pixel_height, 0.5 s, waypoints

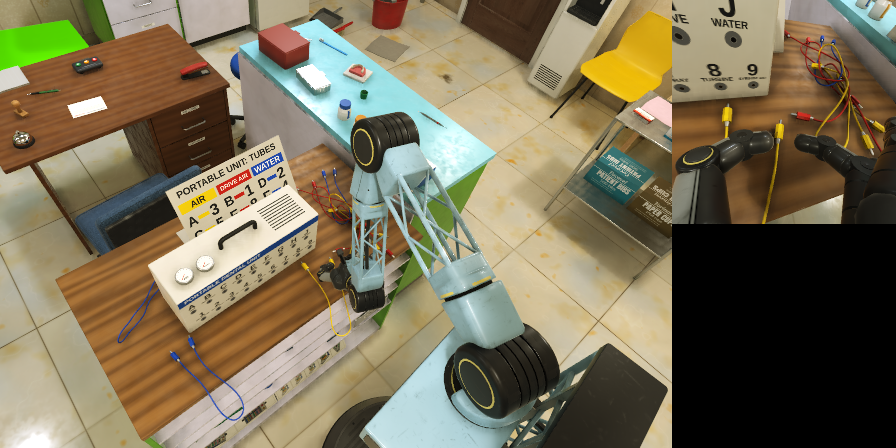R 120 1249 758, -24 62 75, 90 -16 42, 24, tips 0 -25 158, 30 125 156, 0 23 160, -30 123 159. Base. Camera 1303, 8 80 59, 100 -9 0

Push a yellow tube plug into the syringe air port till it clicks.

R331263009510507503499t500501500m500500500r500503497 B500500500
